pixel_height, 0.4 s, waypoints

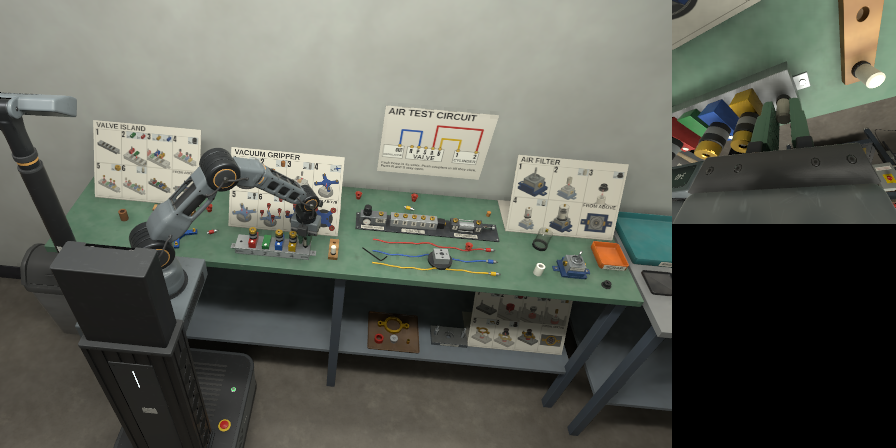R -40 1250 1254, 0 100 0, 97 0 -25, 17. Base. Camera 1323, 4 68 73, 100 -5 0

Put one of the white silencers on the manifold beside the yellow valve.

R305239066500545500493 B500500500
